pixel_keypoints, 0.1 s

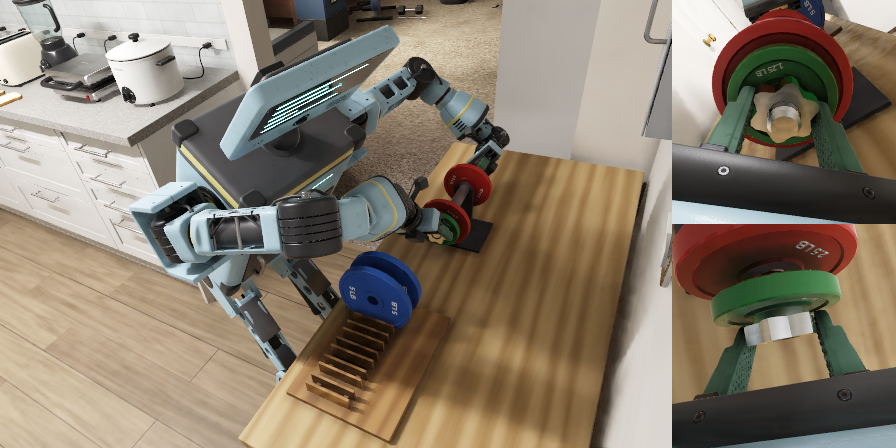R 247 29 1193, 63 35 70, 75 -5 -66, 52. L 374 -127 1355, -50 59 -63, -44 45 78, 49. Base. Camera 884, -13 -78 -62

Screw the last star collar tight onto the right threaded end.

R575490500590517497612516502 L647397499631443495636417504 B500500500
